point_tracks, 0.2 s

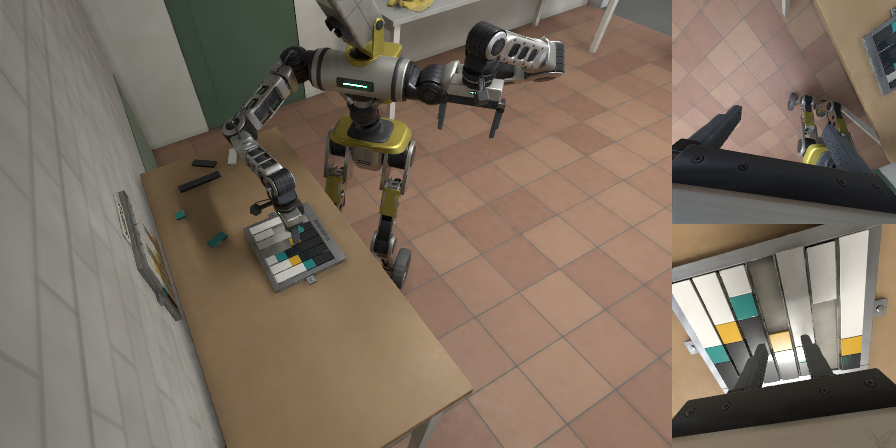R -131 28 1213, 5 66 75, -48 -64 60, 46. L 312 -231 972, 5 65 75, -93 -24 27, 110. Base. Camera 975, -5 -66 -75
0: (285.2, 204.7, 1.123)
1: (295.7, 239.8, 1.194)
2: (286.6, 225.3, 1.233)
10: (475.8, 80.5, 0.881)
11: (438.1, 121.9, 0.989)
12: (493.5, 131.3, 0.954)
base: (0.000, 0.000, 0.000)

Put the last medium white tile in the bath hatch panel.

0: (279.5, 195.0, 1.134)
1: (291.0, 230.0, 1.205)
2: (280.6, 216.7, 1.243)
10: (475.7, 80.4, 0.881)
11: (438.0, 121.9, 0.989)
12: (493.4, 131.2, 0.954)
